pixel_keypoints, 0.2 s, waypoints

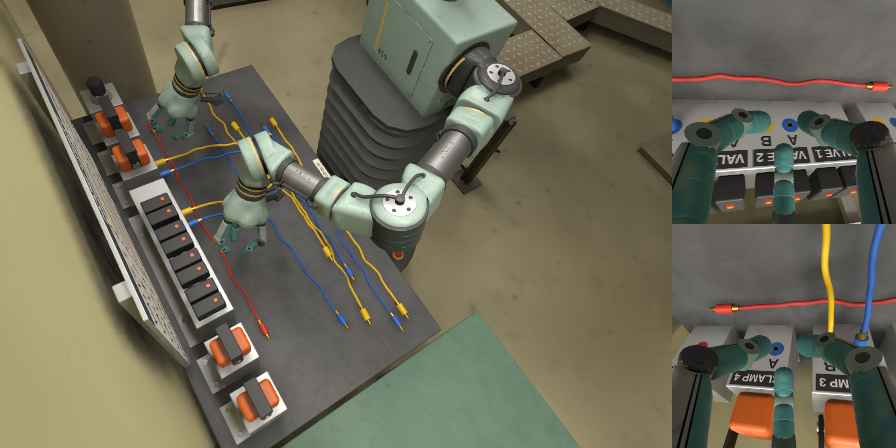R -413 -237 1034, -53 43 73, -6 84 -54, 26, tips 0 -21 146, 18 11 147, -18 10 147. L -220 45 916, -34 72 61, 91 40 3, 27, tips 0 22 147, 18 -11 146, -18 -11 147. Base. Camera 962, 15 -47 -87

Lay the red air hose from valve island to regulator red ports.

R334296514330335516321349518t500501500i499500500m500500500 L422512473425575484400568472t500500500i500500500m500501500 B500500500
